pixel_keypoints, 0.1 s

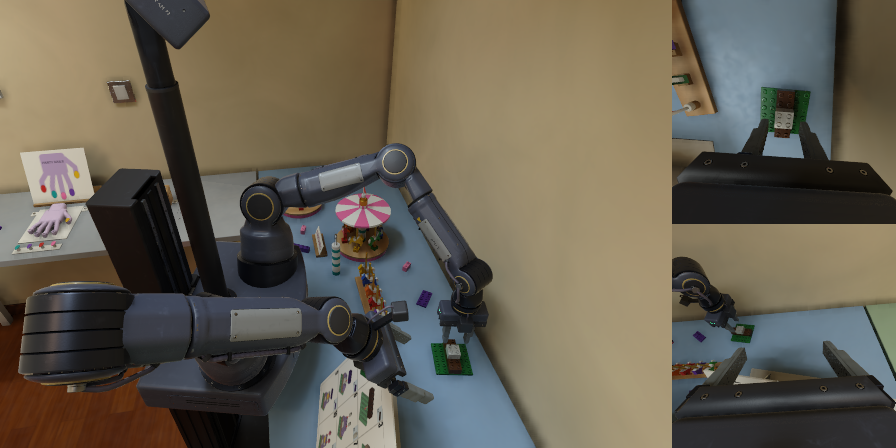R 137 250 737, 70 48 52, 17 60 -78, 110. L 312 295 1085, 1 78 62, 100 1 -3, 44. Base. Camera 987, -1 -79 -61

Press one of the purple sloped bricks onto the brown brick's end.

R531676500 L628595474634642479605640480 B500500500
